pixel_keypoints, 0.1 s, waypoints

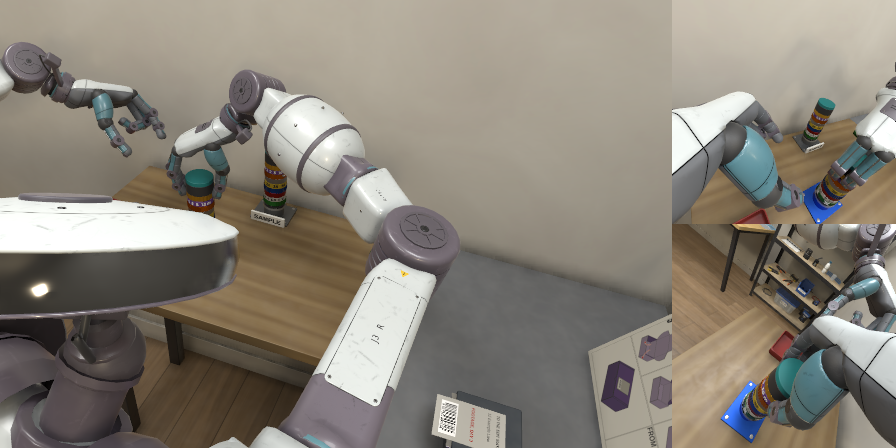R -290 -76 1068, -12 79 61, -99 -16 1, 49, tips 22 22 153, 30 92 154, 5 91 155. L -425 -185 1099, 53 83 19, -51 49 -71, 50, tips 21 -10 154, 21 -106 155, 8 -54 93. Camera 792, 12 -78 -61

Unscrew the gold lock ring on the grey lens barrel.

R361369499382446502346442495t500499500i500501500m500500501 L274300499292382497320363502t500500500i500500500m500500499
